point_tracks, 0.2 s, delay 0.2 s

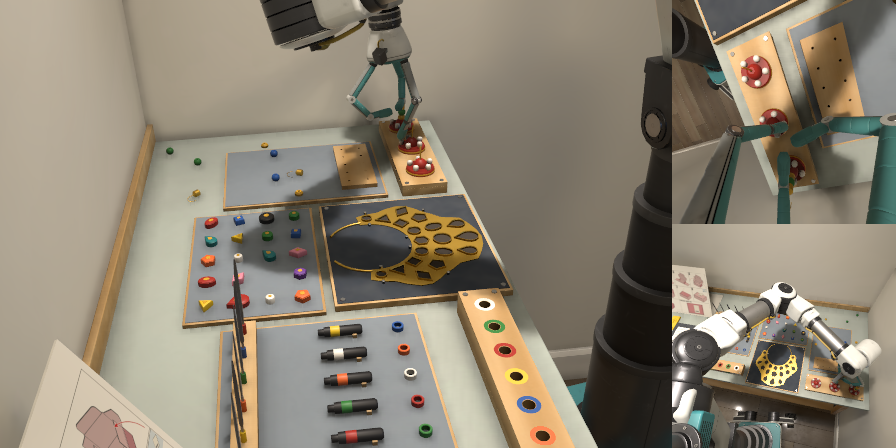R 122 -171 1420, 16 89 42, -71 -19 68, 9, tips 0 0 199, 13 8 146, -14 8 146. Base. Camera 658, -4 -85 -53
0: (390.8, 71.2, 1.370)
1: (405.0, 133.9, 1.411)
2: (393.5, 132.3, 1.430)
3: (0.000, 0.000, 0.199)
4: (0.013, 0.008, 0.146)
5: (-0.014, 0.008, 0.146)
base: (0.000, 0.000, 0.000)

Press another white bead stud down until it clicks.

0: (392.4, 68.0, 1.363)
1: (406.7, 131.2, 1.402)
2: (394.9, 129.6, 1.422)
3: (0.000, -0.001, 0.201)
